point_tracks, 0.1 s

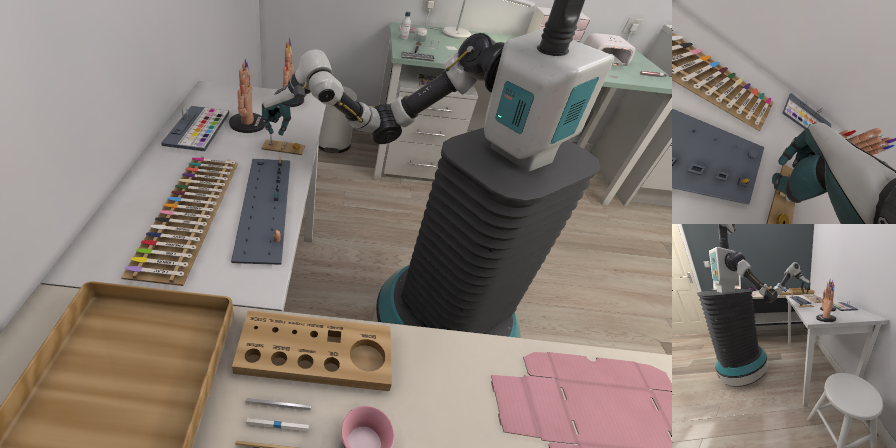R -175 -273 1225, -9 74 67, -98 -18 8, 5, tips 15 33 124, 15 61 126, 6 44 74, -10 41 66, -21 39 60. Base. Camera 1516, 8 -74 -66
0: (274.7, 90.1, 1.145)
1: (279.1, 129.9, 1.224)
2: (270.9, 128.5, 1.226)
3: (0.015, 0.033, 0.124)
4: (0.015, 0.061, 0.126)
5: (0.006, 0.044, 0.074)
6: (-0.010, 0.041, 0.066)
7: (-0.021, 0.039, 0.060)
base: (0.000, 0.000, 0.000)

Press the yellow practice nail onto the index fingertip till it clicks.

0: (278.2, 103.5, 1.153)
1: (282.5, 142.3, 1.232)
2: (274.4, 140.9, 1.234)
4: (0.016, 0.062, 0.126)
6: (-0.010, 0.041, 0.065)
